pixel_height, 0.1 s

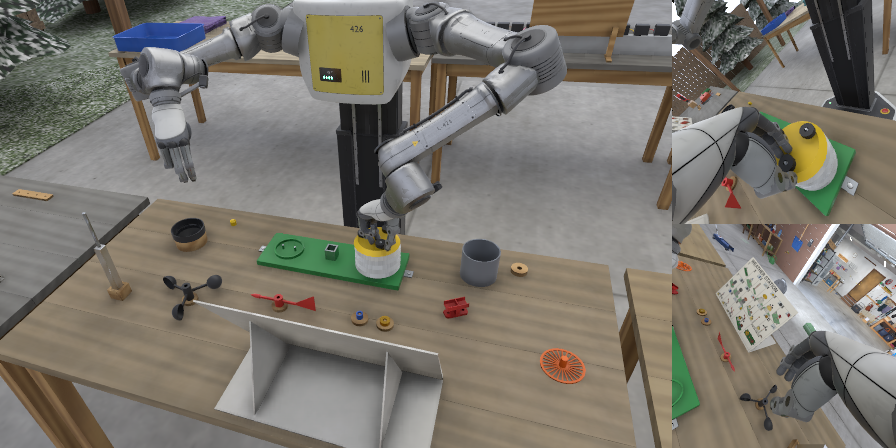R -371 525 953, 0 100 1, 19 0 -98, 33, tips 15 26 134, 25 75 135, 7 75 135, -11 44 71. L 57 726 910, 2 100 0, 67 -1 -75, 28, tips 15 -28 134, 25 -71 135, 7 -73 135, -11 -44 67. Base. Camera 847, -4 59 81, 100 7 0

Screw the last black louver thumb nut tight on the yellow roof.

R188169322500500500499t500500500i500500500r500500500 L380240122499451502493t501496500i500504500m500504500r500501504 B500500500
